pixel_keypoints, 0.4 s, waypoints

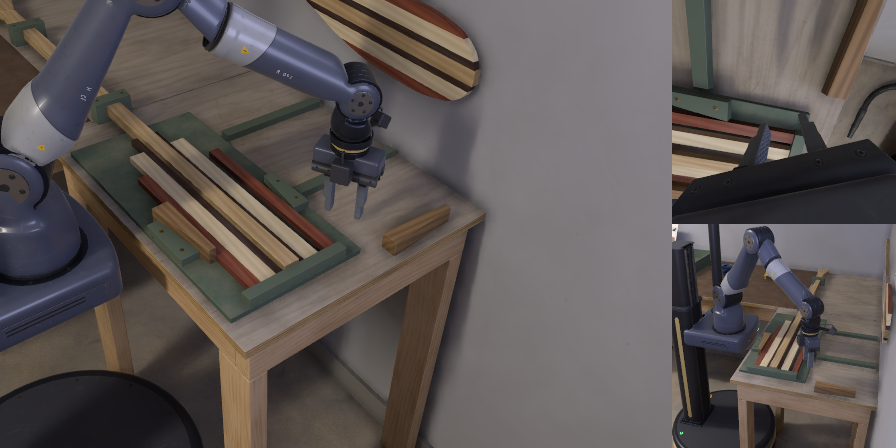R 14 -30 1203, -7 76 65, 93 28 -22, 42. Base. Camera 1670, 7 -77 -64

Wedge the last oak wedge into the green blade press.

R584395512561466520587494504 B500500500
